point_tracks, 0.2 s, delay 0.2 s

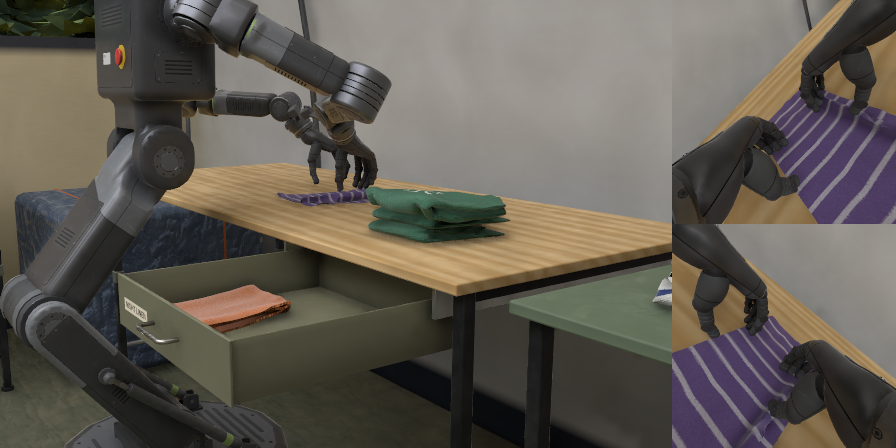R 33 -99 1906, -10 95 29, 68 -15 72, 47, tips 15 16 124, 22 77 125, 4 78 125, -12 79 121, -28 81 109. L -21 -119 2015, 4 100 2, -100 4 -8, 47, tips 15 -16 124, 21 -78 125, 4 -78 125, -12 -79 122, -27 -81 109. Base. Camera 1062, 0 -98 -18
0: (353.3, 135.7, 1.872)
1: (339.3, 184.7, 1.882)
2: (357.0, 181.6, 1.931)
3: (0.015, 0.016, 0.124)
4: (0.022, 0.077, 0.125)
5: (0.004, 0.078, 0.125)
6: (-0.012, 0.079, 0.121)
7: (-0.028, 0.081, 0.109)
10: (325.5, 132.2, 2.012)
11: (314.5, 178.2, 2.012)
12: (339.7, 177.4, 2.018)
13: (0.015, -0.016, 0.124)
14: (0.021, -0.078, 0.125)
15: (0.004, -0.078, 0.125)
16: (-0.012, -0.079, 0.122)
17: (-0.027, -0.081, 0.109)
base: (0.000, 0.000, 0.000)

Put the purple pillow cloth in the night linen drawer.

0: (354.2, 142.7, 1.874)
1: (340.2, 191.5, 1.885)
2: (357.8, 188.3, 1.933)
4: (0.022, 0.078, 0.125)
10: (325.8, 138.8, 2.015)
11: (314.8, 184.8, 2.015)
12: (340.0, 184.0, 2.020)
14: (0.021, -0.077, 0.125)
15: (0.004, -0.077, 0.125)
